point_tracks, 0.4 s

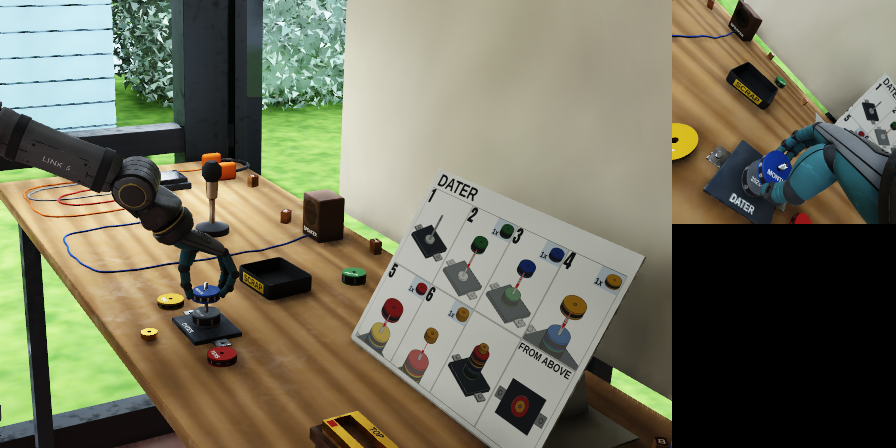R -205 105 1486, -4 95 32, 93 -9 37, 37, tips 12 14 105, 20 63 105, 5 63 105. Base. Camera 1459, 4 -94 -33
0: (204.6, 217.3, 1.447)
1: (187.6, 291.5, 1.476)
2: (222.6, 287.3, 1.497)
3: (0.012, 0.014, 0.105)
4: (0.020, 0.063, 0.105)
5: (0.005, 0.063, 0.105)
base: (0.000, 0.000, 0.000)

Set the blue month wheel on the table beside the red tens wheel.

0: (187.4, 195.2, 1.382)
1: (175.0, 272.7, 1.414)
2: (202.2, 269.6, 1.429)
3: (0.013, 0.029, 0.102)
4: (0.019, 0.056, 0.104)
5: (0.005, 0.057, 0.104)
